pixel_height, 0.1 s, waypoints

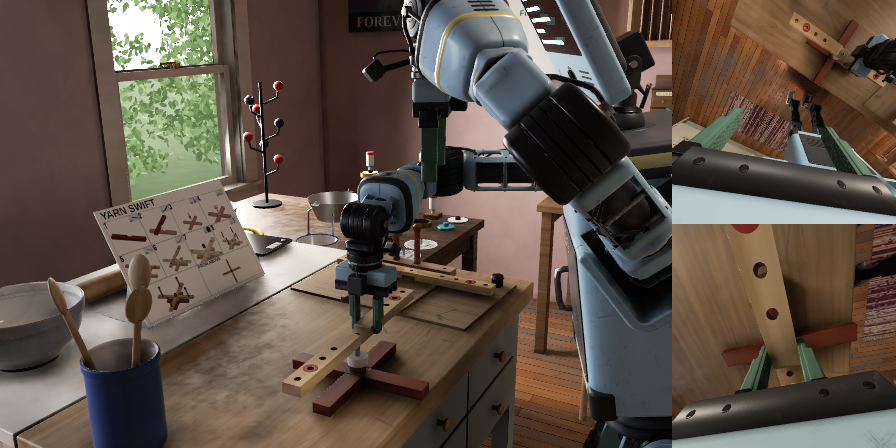R 44 544 1201, 0 100 -1, 87 -1 -50, 35. L 134 180 938, 0 100 0, 24 0 97, 110. Base. Camera 645, -1 27 96, 100 3 0

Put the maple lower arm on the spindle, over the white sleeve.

R366327094500500500465 L433164464500500500500 B500500500
